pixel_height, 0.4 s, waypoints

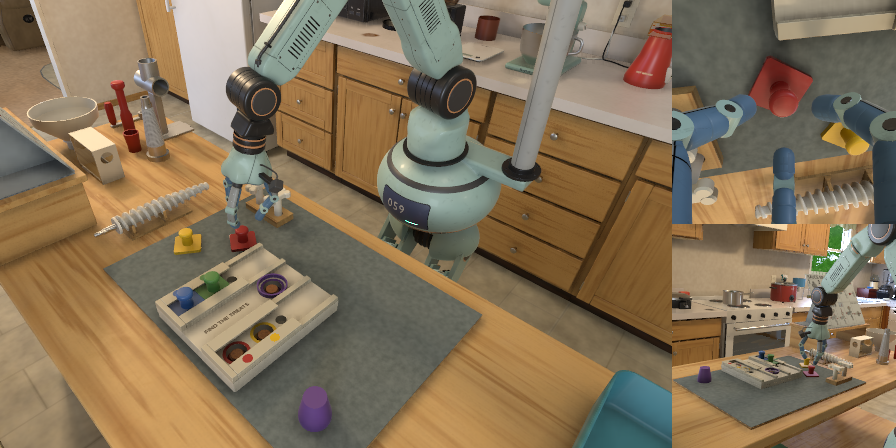R -172 541 733, -16 99 -5, -96 -16 -23, 47, tips 0 -31 147, 27 16 147, -27 16 147. Base. Camera 626, 2 61 79, 100 -3 0

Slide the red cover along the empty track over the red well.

R242215078501499500489t500506500i495497500m505497500 B500500500
